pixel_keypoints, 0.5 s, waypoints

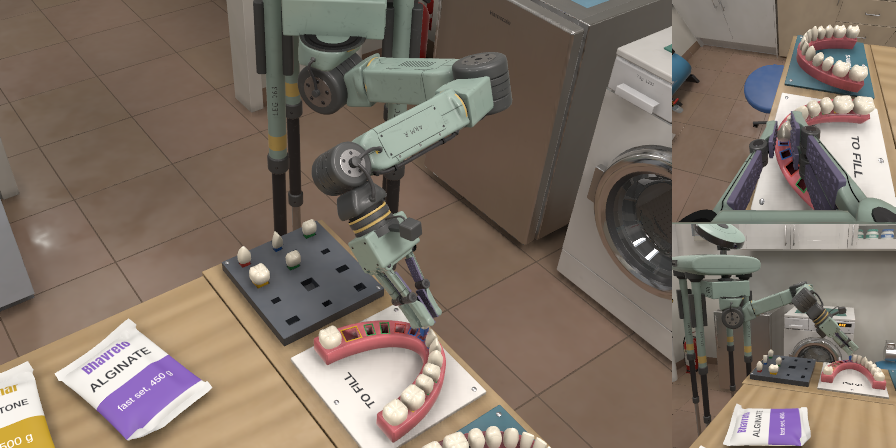R 132 130 1152, 51 86 9, -70 47 -54, 16. Base. Camera 933, 1 -75 -66

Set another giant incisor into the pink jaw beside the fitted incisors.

R546544514590639510581649518 B500500500
